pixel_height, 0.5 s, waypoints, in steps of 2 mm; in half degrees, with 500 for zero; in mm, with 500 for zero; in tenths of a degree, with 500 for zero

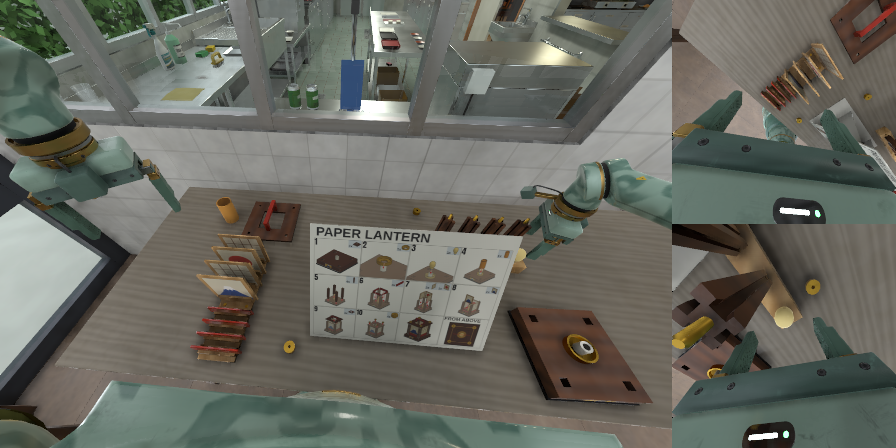R 524 492 347, 1 100 0, 42 0 91, 78. L -338 281 251, 0 100 0, 87 0 50, 110. Base. Camera 1417, 0 77 64, 100 0 0

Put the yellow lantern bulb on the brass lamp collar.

R528244457501500500500 L134216568 B500500500
